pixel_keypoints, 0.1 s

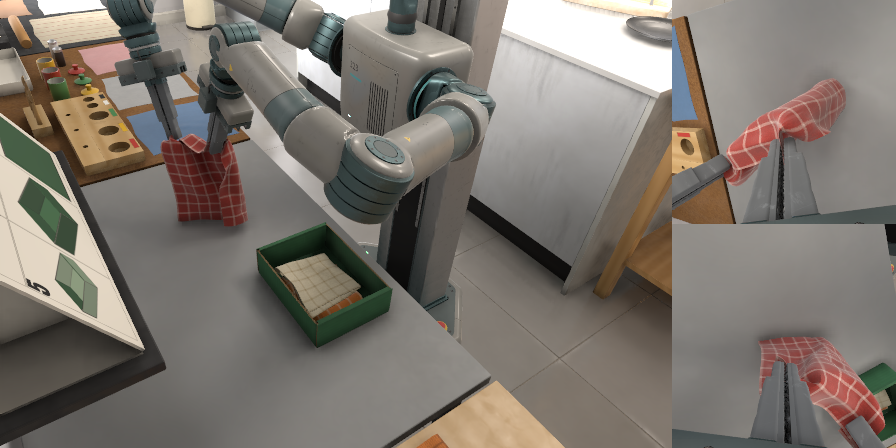R -350 -195 1116, 20 89 40, 98 -15 -16, 2. L -247 -159 1049, -32 51 80, 51 80 -31, 3. Base. Camera 1549, 4 -77 -64

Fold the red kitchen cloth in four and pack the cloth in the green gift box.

R327262500342348499349346498 L389307494384375496380365494 B500500500
